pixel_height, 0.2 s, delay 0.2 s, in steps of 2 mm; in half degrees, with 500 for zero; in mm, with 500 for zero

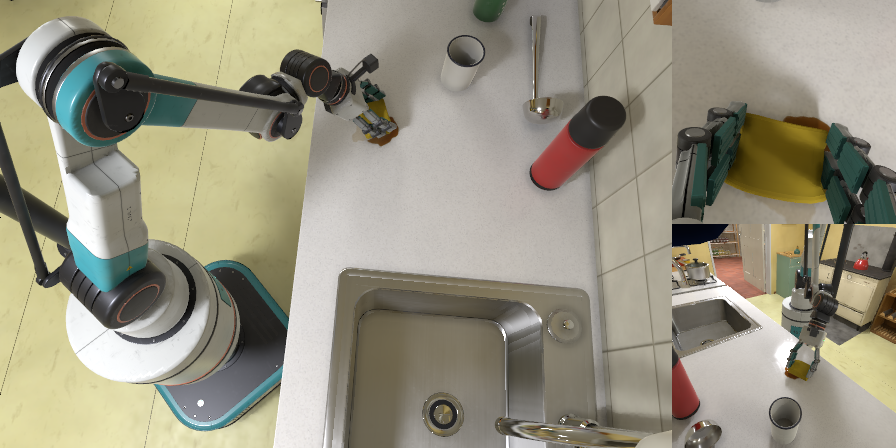R 91 984 588, 59 80 15, 25 0 -97, 72. Camera 1897, 0 95 32, 100 0 0

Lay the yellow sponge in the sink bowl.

R398119456500500499499
